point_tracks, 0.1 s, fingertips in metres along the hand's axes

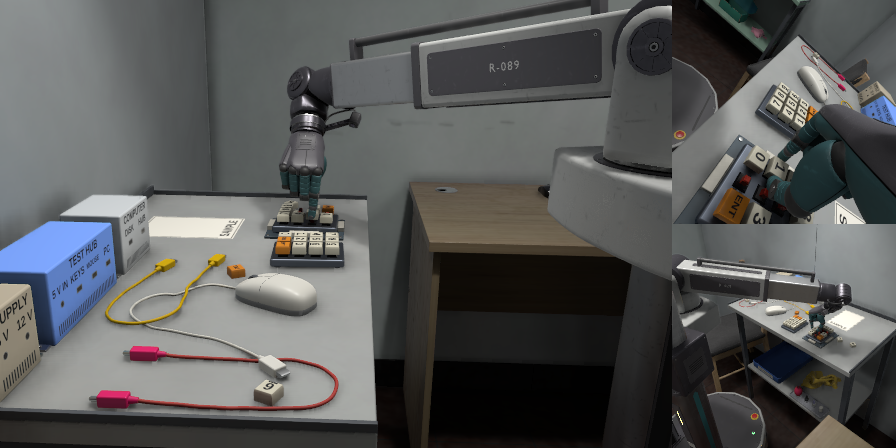R -42 -27 1112, -1 96 29, -6 29 -95, 2, tips 15 33 121, 16 67 123, 7 33 70, -8 28 65, -17 31 56. Base. Camera 350, 2 -96 -29
0: (311.6, 141.3, 1.077)
1: (312.0, 206.2, 1.123)
2: (310.7, 209.5, 1.102)
3 thumb: (0.015, 0.033, 0.121)
4 index: (0.016, 0.067, 0.123)
5 middle: (0.007, 0.033, 0.070)
6 ring: (-0.008, 0.028, 0.065)
7 little: (-0.017, 0.031, 0.056)
base: (0.000, 0.000, 0.000)

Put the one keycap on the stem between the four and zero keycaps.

0: (311.3, 141.7, 1.077)
1: (311.7, 206.4, 1.124)
2: (310.4, 210.1, 1.101)
3 thumb: (0.015, 0.031, 0.121)
4 index: (0.015, 0.069, 0.123)
7 little: (-0.017, 0.031, 0.057)
